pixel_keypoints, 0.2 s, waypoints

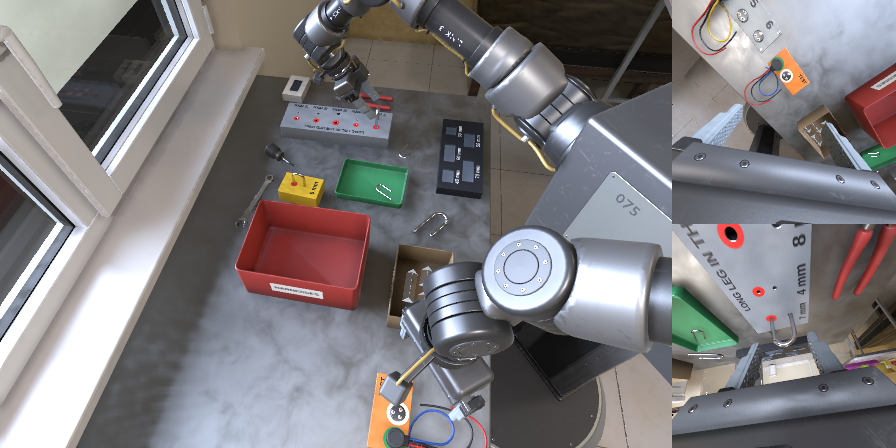R 96 -312 1101, 63 52 57, 19 -82 54, 63. L 130 198 570, 4 56 83, -44 -73 51, 110. Camera 846, -4 -56 -83

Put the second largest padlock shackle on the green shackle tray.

R509283516535346516539316515 L611673500
